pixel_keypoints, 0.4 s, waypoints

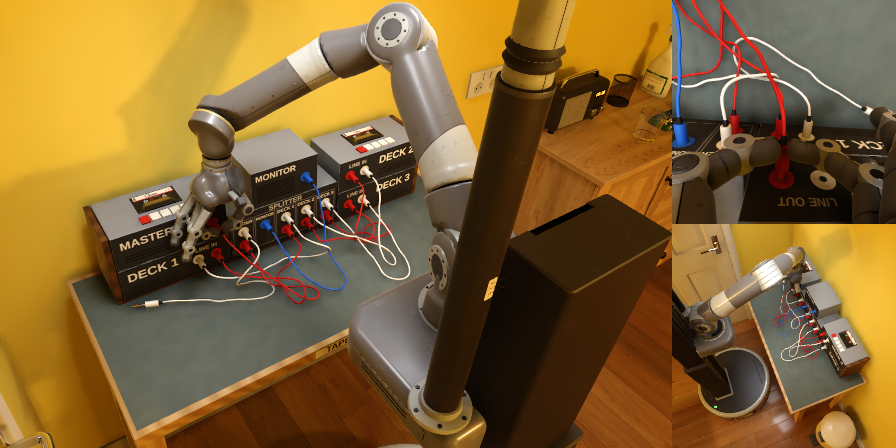R -258 20 1314, -8 79 60, -81 30 -51, 5, tips 0 -15 157, 30 94 176, 0 13 159, -30 95 176. Camera 996, 4 -78 -63

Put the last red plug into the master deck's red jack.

R383445499387509499380512502t500505497i500500500m500491495r500500500
